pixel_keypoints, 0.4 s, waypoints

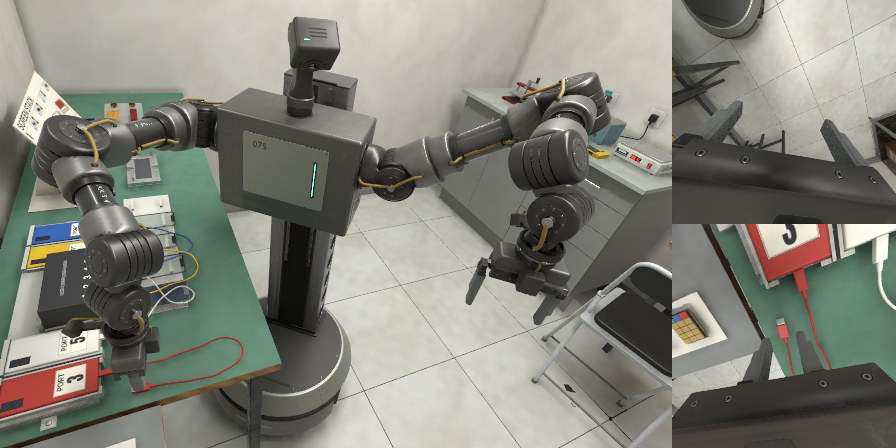R -371 283 737, -14 79 59, -30 -61 74, 34. L 301 148 697, -14 79 60, 95 27 -14, 110. Base. Camera 765, 14 -79 -60

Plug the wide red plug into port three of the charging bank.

R298685533308759531309721529 L695548500
